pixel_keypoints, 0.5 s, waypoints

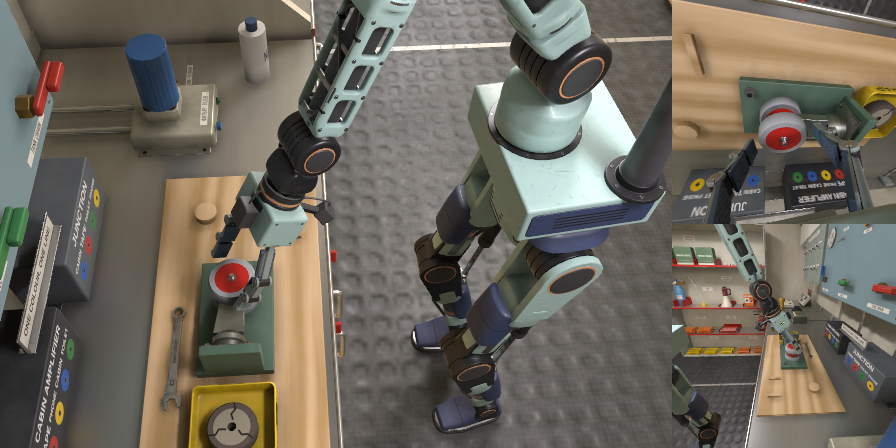R -161 79 1053, -45 66 60, 42 75 -51, 92. Base. Camera 1010, 0 -57 -82

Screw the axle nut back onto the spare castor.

R428468480394520479418580494
